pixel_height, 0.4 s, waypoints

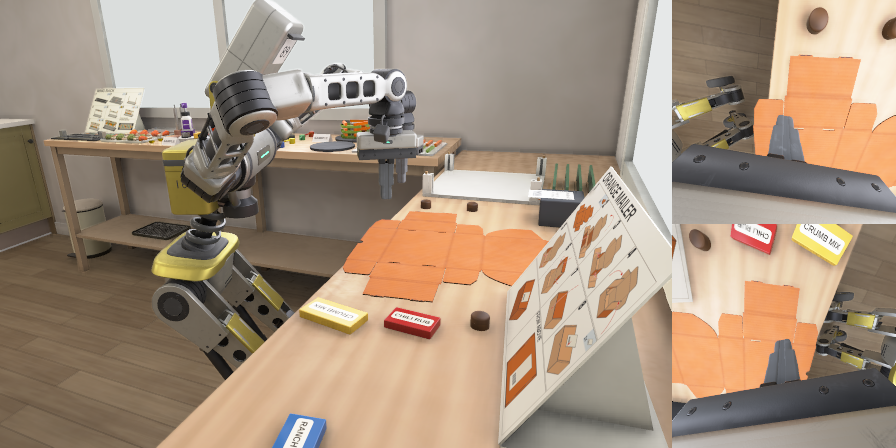R 90 267 950, -1 100 0, -100 -1 -4, 0. L 172 337 1342, 0 100 0, 88 0 -48, 0. Base. Camera 466, -1 33 94, 100 4 0

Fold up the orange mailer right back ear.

R421219144499518499501 L398200058500480500501 B500500500
